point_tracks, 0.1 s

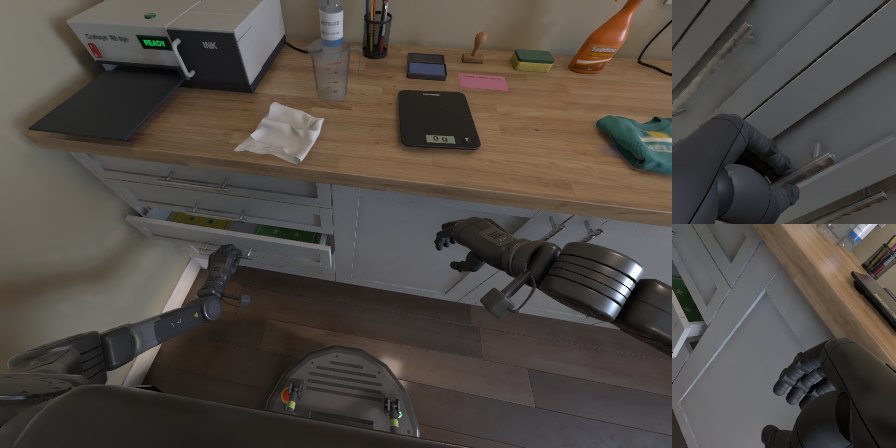R 229 62 506, -5 40 91, -41 -84 35, 28, tips 15 25 125, 21 69 125, 4 69 125, -12 69 122, -28 71 109. L -340 114 868, 2 -9 100, -1 100 9, 1, tips 15 -42 123, 20 -56 126, 4 -60 125, -12 -65 122, -28 -54 109. Base. Head 8 50. Camera 1288, -2 -55 -84
0: (483.7, 231.4, 0.396)
1: (455.2, 264.4, 0.497)
2: (441.6, 243.1, 0.514)
3: (0.015, 0.025, 0.125)
4: (0.021, 0.069, 0.125)
5: (0.004, 0.069, 0.125)
6: (-0.012, 0.069, 0.122)
7: (-0.028, 0.071, 0.109)
10: (220.5, 264.5, 0.748)
11: (236.9, 258.8, 0.869)
12: (236.8, 252.8, 0.867)
13: (0.015, -0.042, 0.123)
14: (0.020, -0.056, 0.126)
15: (0.004, -0.060, 0.125)
16: (-0.012, -0.065, 0.122)
17: (-0.028, -0.054, 0.109)
base: (0.000, 0.000, 0.000)
head: (0.140, 0.874)

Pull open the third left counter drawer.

0: (483.9, 231.6, 0.396)
1: (455.4, 264.5, 0.497)
2: (441.7, 243.1, 0.514)
3: (0.015, 0.025, 0.124)
7: (-0.027, 0.071, 0.109)
10: (216.7, 270.7, 0.736)
11: (234.1, 264.0, 0.857)
12: (234.0, 258.3, 0.855)
13: (0.021, -0.080, 0.099)
14: (0.019, -0.031, 0.114)
15: (0.004, -0.049, 0.119)
16: (-0.012, -0.057, 0.119)
17: (-0.027, -0.054, 0.109)
